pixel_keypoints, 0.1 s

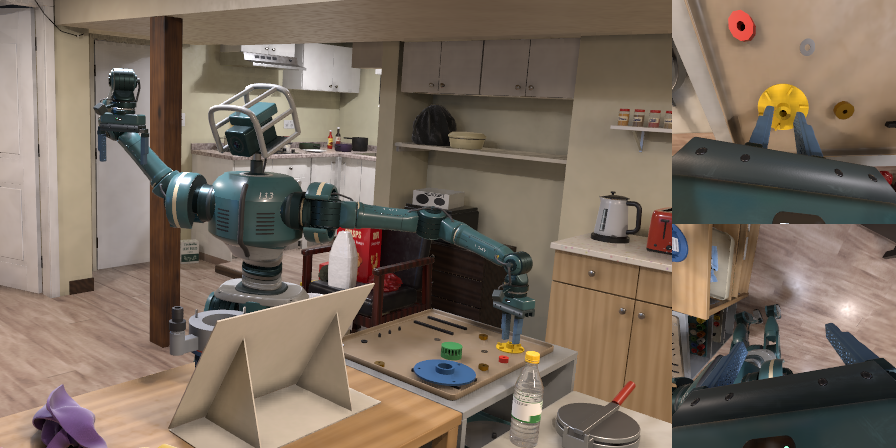R -579 -178 1838, -5 98 18, -98 -9 19, 110. L 480 311 1856, -5 98 17, -50 -17 85, 29. Base. Camera 652, 5 -98 -18

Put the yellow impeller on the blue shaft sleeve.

R288335500 L676607500
